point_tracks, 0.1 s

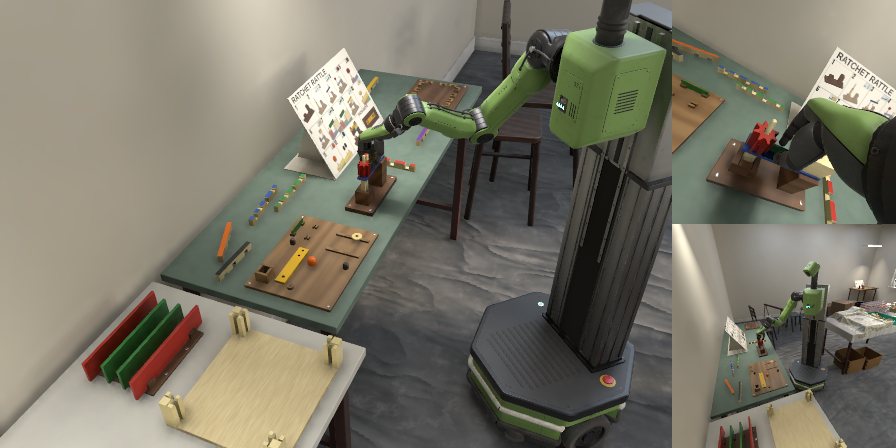R 99 -182 1887, -5 81 58, -86 -33 39, 4, tips 16 33 125, 16 61 126, 7 43 66, -10 42 59. Base. Camera 1131, -5 -79 -61
0: (372.0, 125.3, 1.817)
1: (372.1, 163.0, 1.882)
2: (364.9, 160.5, 1.892)
3: (0.016, 0.033, 0.125)
4: (0.016, 0.061, 0.126)
5: (0.007, 0.043, 0.066)
6: (-0.010, 0.042, 0.059)
base: (0.000, 0.000, 0.000)

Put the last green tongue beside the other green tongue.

0: (372.0, 125.3, 1.817)
1: (372.3, 163.0, 1.882)
2: (364.7, 160.4, 1.892)
3: (0.016, 0.032, 0.125)
4: (0.016, 0.062, 0.126)
5: (0.007, 0.044, 0.071)
6: (-0.010, 0.041, 0.064)
